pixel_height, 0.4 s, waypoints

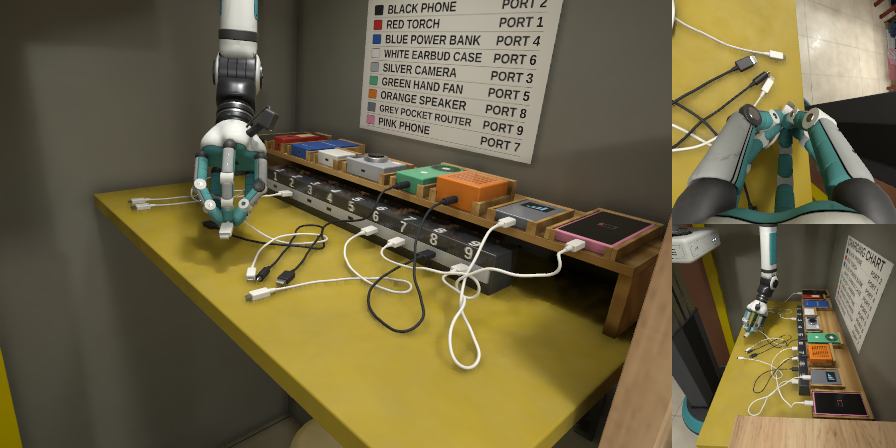R -147 228 650, 6 77 -64, -97 19 14, 9, tips 0 -14 146, 7 -3 143, 8 9 146, -5 11 145, -10 -5 145. Base. Camera 300, 2 34 94, 100 -5 0

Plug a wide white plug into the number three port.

R239215070500466499491t500506497i497502498m495494495r502494497l507504496 B500500500
